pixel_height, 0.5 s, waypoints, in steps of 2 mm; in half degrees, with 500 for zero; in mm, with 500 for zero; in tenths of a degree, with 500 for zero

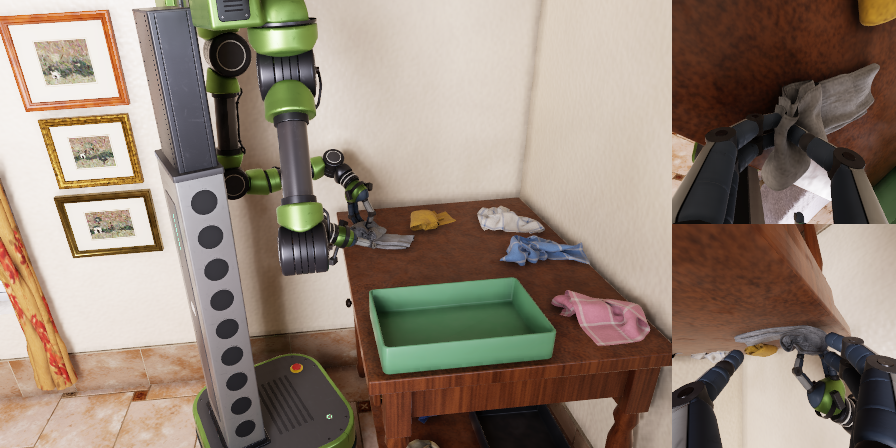R 24 718 1352, 40 56 72, -87 0 49, 89, tips 0 -54 146, 12 52 147, -12 53 147. L 59 741 1513, 23 95 -22, 68 -32 -66, 3, tips 0 9 142, 12 -11 145, -12 -10 144. Base. Camera 1542, -2 43 90, 100 5 0

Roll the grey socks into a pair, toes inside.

R356241412499500500499t500500500i500500500m500500500 L366221407518497519497t500476486i500519491m500519491 B500500500
